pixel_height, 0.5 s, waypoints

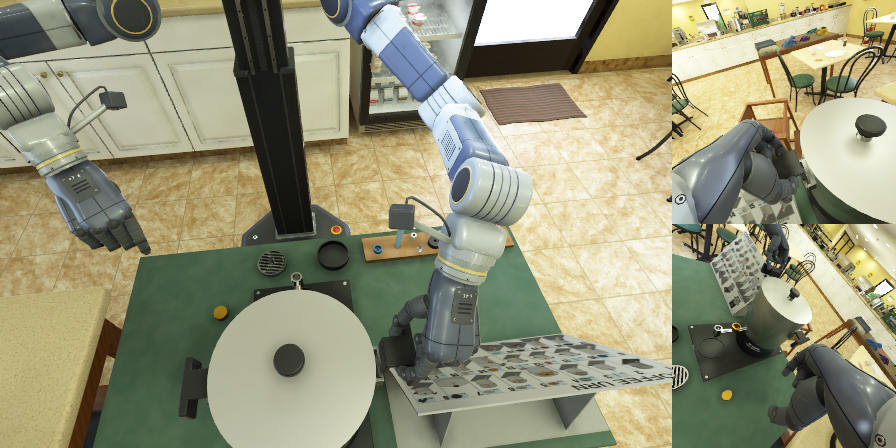R -331 466 318, 0 100 0, 67 0 -75, 30, tips 15 15 124, 15 78 125, 7 44 74, -10 40 66, -21 39 59. L 79 484 140, -42 91 -4, -10 -1 99, 22, tips 15 -21 124, 15 -71 125, 6 -45 62, -10 -43 56, -22 -42 51. Base. Camera 807, -1 81 59, 100 2 0

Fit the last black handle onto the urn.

R135235342500500500499t500501500i500500500m500500500r500500500l500500499 L398353306500500500484t501485497i502516496m500500500r500500500l500500500 B500500500
